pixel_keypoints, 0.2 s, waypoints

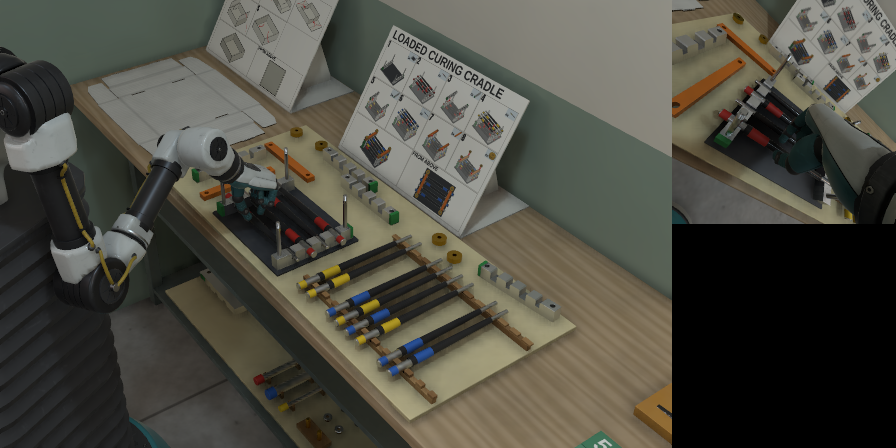R -161 -24 1863, 1 81 59, 79 -37 49, 6, tips 15 32 124, 16 60 125, 7 45 62, -10 43 56, -22 42 51. Base. Camera 1138, 0 -81 -59

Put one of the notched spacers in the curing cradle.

R415399497411480497425472498t500499500i500501500m500498507r500500504l500499503 B500500500
